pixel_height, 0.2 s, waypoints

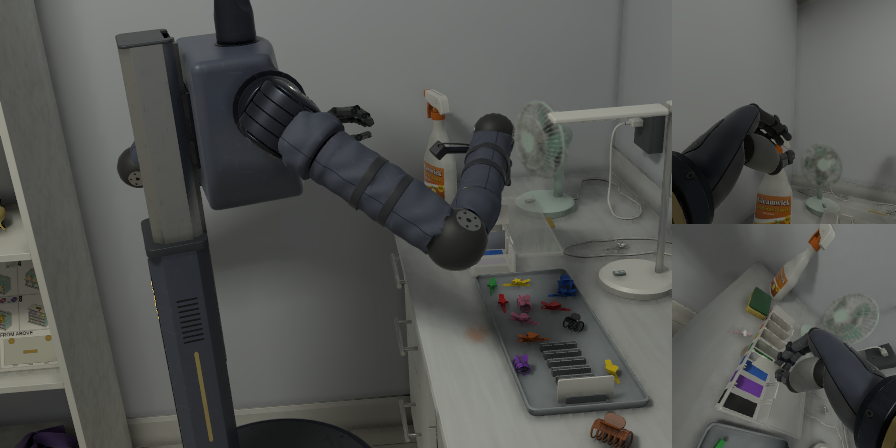R 255 631 1507, 8 100 5, 6 -5 100, 0, tips 15 40 124, 24 54 125, 6 53 125, -10 43 56, -22 42 50. L 28 522 1759, 98 13 -16, -20 86 -48, 15, tips 15 -32 124, 21 -62 125, 4 -62 125, -13 -62 121, -28 -64 109. Base. Camera 753, -3 39 92, 100 8 0

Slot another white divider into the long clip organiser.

R486215099501500500500t501511496i499495498m500495497r500500500l500500500 L365127231500500500501t501500500m500500500r500500501l500500500 B500500499
